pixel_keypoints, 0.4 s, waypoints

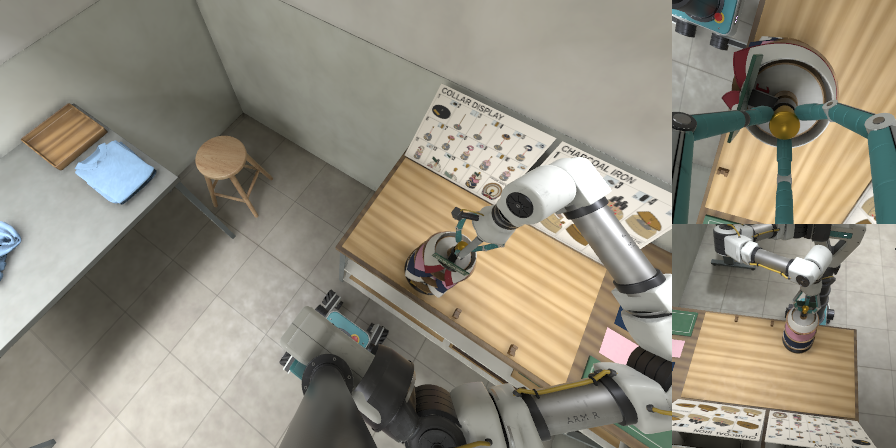R 331 60 743, 0 37 93, 70 -67 26, 24, tips 0 -18 199, 17 9 199, -16 10 199. Base. Camera 1037, 0 -36 -93

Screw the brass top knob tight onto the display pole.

R647510499619531509631534491t500510497i484492494m513491496 B500500500
